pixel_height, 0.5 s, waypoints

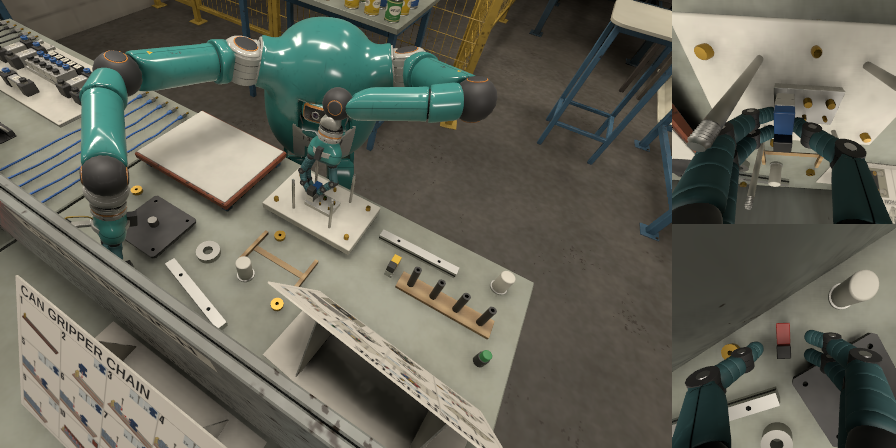R -431 686 410, -26 95 -14, -49 -1 87, 45, tips 0 -32 146, 12 30 147, -12 30 147. L 2 680 651, -18 95 -24, 85 3 -53, 14, tips 0 16 145, 12 -15 146, -12 -15 146. Base. Camera 765, 7 79 61, 100 -8 0

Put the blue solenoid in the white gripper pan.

R114257078500500500501t500500500i500500500m500500500 L314190071500500500486t500477489i500520491m500520491 B500500500
